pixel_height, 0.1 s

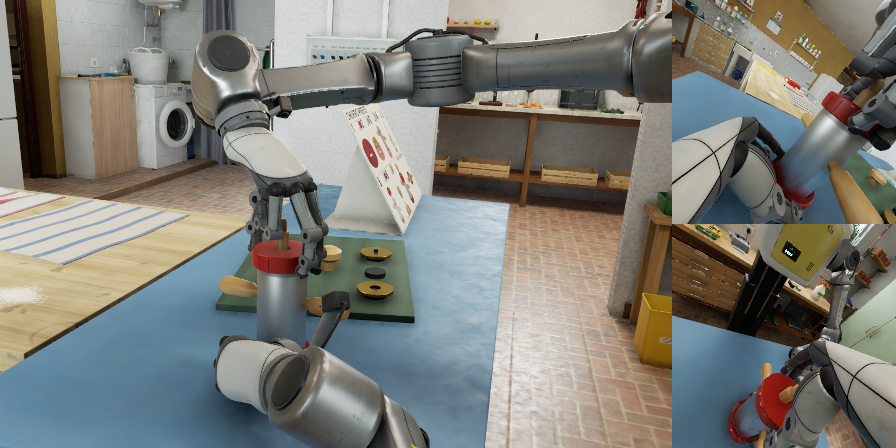R -54 230 676, -1 100 -1, 65 0 -76, 84, tips 10 0 134, 26 101 135, 7 101 136, -11 44 71. L -59 355 661, 22 39 90, 97 -4 -22, 45, tips 12 -8 134, 17 -90 136, 7 -48 67, -11 -47 60. Base. Camera 381, 1 27 96, 100 -4 0

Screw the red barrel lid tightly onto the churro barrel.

R282250152501447499501t500500500i500500500m500500500r500500500 L274351026500500500485t501477498i501522497m500500500r500501500 B500500500
